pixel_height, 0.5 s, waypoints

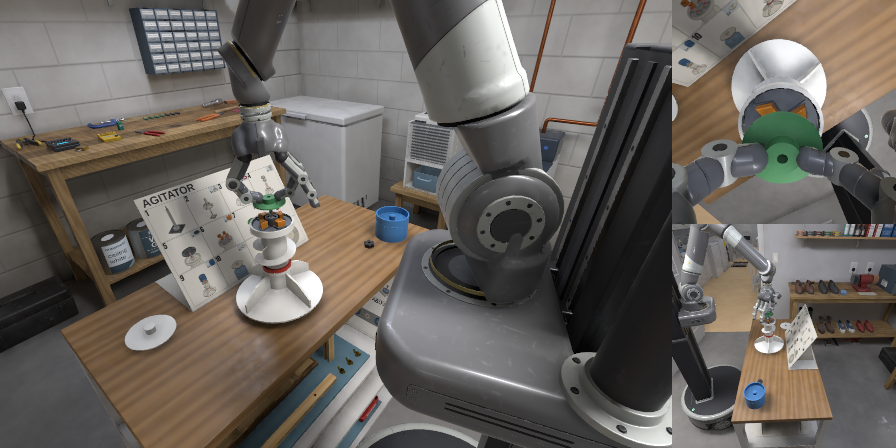R -150 324 686, 4 100 1, 97 -4 22, 22, tips 0 -25 157, 30 94 177, 0 20 160, -30 94 176. Base. Camera 605, -1 49 87, 100 1 0

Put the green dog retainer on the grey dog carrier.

R269200278500500502485t500506497i500500500m500489495r500500500 B500500500
